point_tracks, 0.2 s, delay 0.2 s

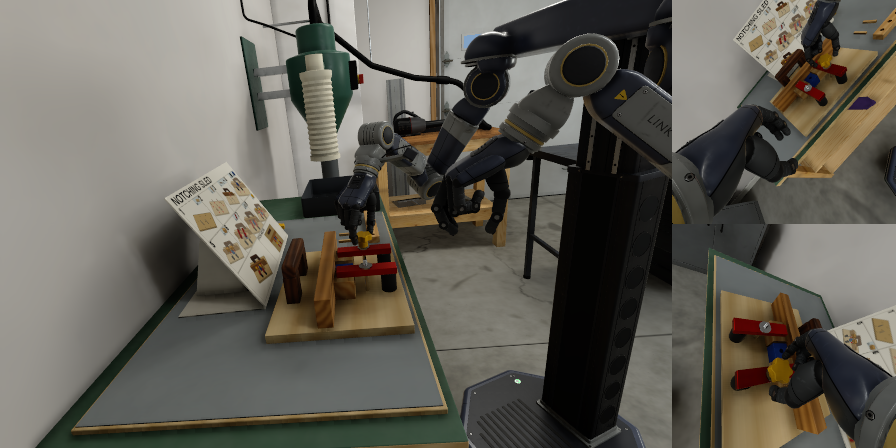R 61 24 806, 11 94 34, -60 33 -73, 30, tips 15 16 124, 15 78 125, 6 44 73, -10 40 63, -21 38 57. L 208 1 536, 10 94 33, 94 2 -35, 38, tips 15 -20 124, 24 -73 125, 7 -73 125, -10 -40 66, -21 -39 60. Base. Camera 417, -11 -94 -33
0: (356.9, 182.9, 0.766)
1: (367.4, 229.6, 0.825)
2: (355.4, 237.3, 0.788)
3: (0.015, 0.016, 0.124)
4: (0.015, 0.078, 0.125)
5: (0.006, 0.044, 0.073)
6: (-0.010, 0.040, 0.063)
7: (-0.021, 0.038, 0.057)
10: (472.5, 144.9, 0.496)
11: (491.0, 224.2, 0.526)
12: (450.5, 223.4, 0.546)
13: (0.015, -0.020, 0.124)
14: (0.024, -0.073, 0.125)
15: (0.007, -0.073, 0.125)
16: (-0.010, -0.040, 0.066)
17: (-0.021, -0.039, 0.060)
base: (0.000, 0.000, 0.000)

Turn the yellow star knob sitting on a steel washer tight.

0: (357.1, 182.4, 0.766)
1: (358.8, 229.5, 0.829)
2: (364.3, 236.8, 0.782)
3: (0.015, 0.015, 0.124)
4: (0.015, 0.079, 0.125)
5: (0.006, 0.044, 0.075)
6: (-0.010, 0.040, 0.065)
7: (-0.021, 0.039, 0.059)
10: (472.4, 145.1, 0.496)
11: (491.1, 224.4, 0.525)
12: (450.2, 223.6, 0.546)
17: (-0.021, -0.039, 0.059)
